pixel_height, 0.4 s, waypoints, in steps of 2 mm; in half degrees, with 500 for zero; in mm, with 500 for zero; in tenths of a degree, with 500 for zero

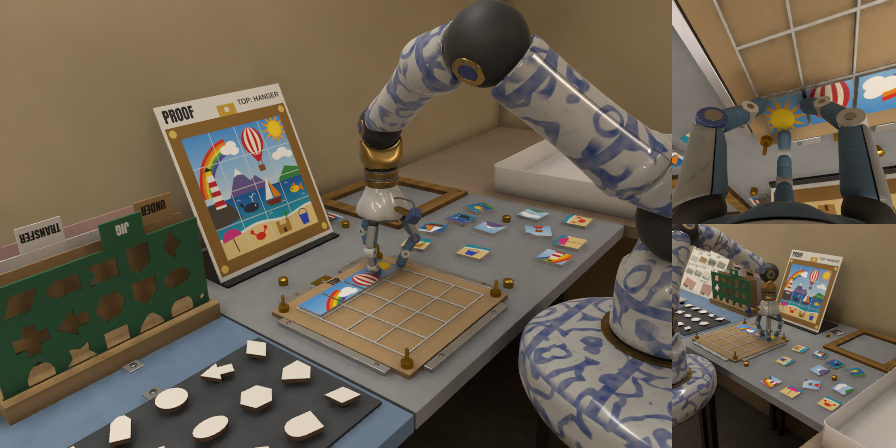R 61 470 974, 0 100 0, -100 0 -4, 45, tips 0 -31 147, 26 15 147, -27 16 147. Base. Camera 1321, -2 37 93, 100 6 0

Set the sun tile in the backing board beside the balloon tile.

R383260425500500500509t500495500i505503500m496502500 B500500500
